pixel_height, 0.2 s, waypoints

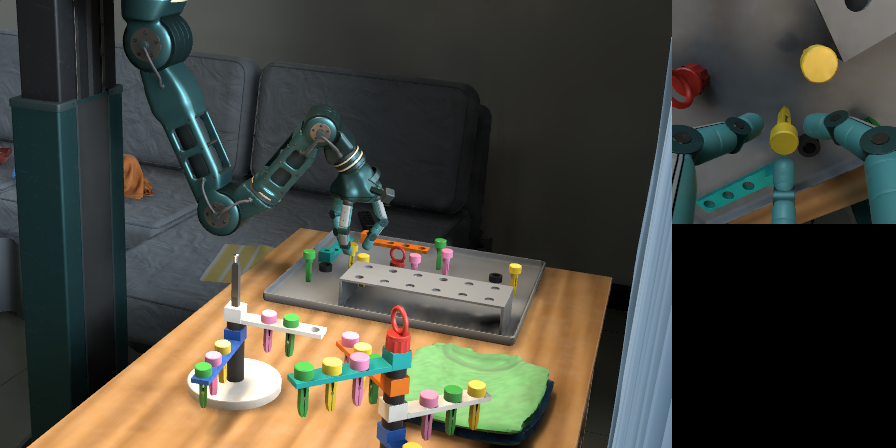R 62 632 1762, 0 100 0, -99 0 -16, 37, tips 0 -27 153, 23 13 153, -23 13 152. Base. Camera 702, 1 32 95, 100 -5 0

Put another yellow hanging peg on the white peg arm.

R352242070500500500489t500506500i495497500m504498500 B500500500
